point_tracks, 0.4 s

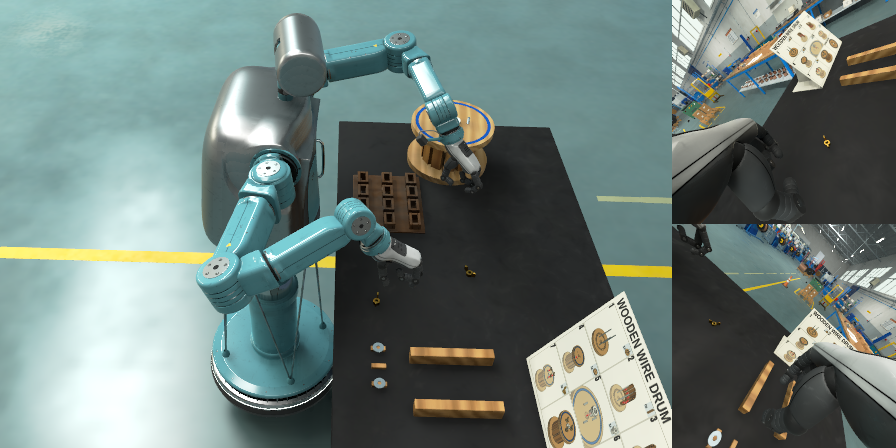R 138 126 1391, -2 72 70, 100 7 -4, 26, tips 15 18 124, 15 75 125, 6 43 74. L 327 -93 1706, -9 74 66, -82 -43 37, 20, tips 17 -22 106, 17 -71 108, 6 -44 74. Base. Camera 2157, 2 -72 -69
0: (403.7, 242.6, 1.307)
1: (388.0, 280.0, 1.392)
2: (409.0, 281.5, 1.390)
3: (0.015, 0.018, 0.124)
4: (0.015, 0.075, 0.125)
5: (0.006, 0.043, 0.074)
10: (467.8, 151.4, 1.626)
11: (450.8, 185.1, 1.713)
12: (464.3, 191.3, 1.698)
13: (0.017, -0.022, 0.106)
14: (0.017, -0.071, 0.108)
15: (0.006, -0.044, 0.074)
base: (0.000, 0.000, 0.000)

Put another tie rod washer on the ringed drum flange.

0: (403.5, 242.5, 1.307)
1: (387.9, 280.0, 1.392)
2: (408.7, 281.4, 1.390)
10: (467.5, 151.2, 1.626)
11: (450.6, 185.0, 1.713)
12: (464.1, 191.1, 1.698)
base: (-0.041, -0.112, -0.221)
